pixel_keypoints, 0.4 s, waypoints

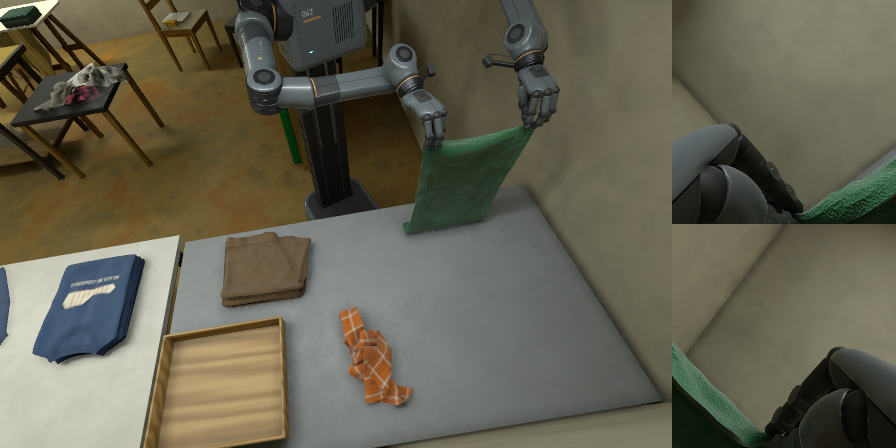R 259 -214 799, 25 82 51, 31 43 -85, 1, tips 18 36 125, 24 53 126, 6 55 125, -13 48 121. L 499 -259 790, 15 86 49, -6 -48 87, 0, tips 14 -38 124, 24 -51 125, 6 -52 125, -13 -47 121. Base. Camera 999, -10 -56 -82

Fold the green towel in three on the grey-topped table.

R594326512597395502601397510t505540479i498476489m500487494r500500500 L698295511689368506694370506t508462481i498523489m500512494r500500500 B500500500
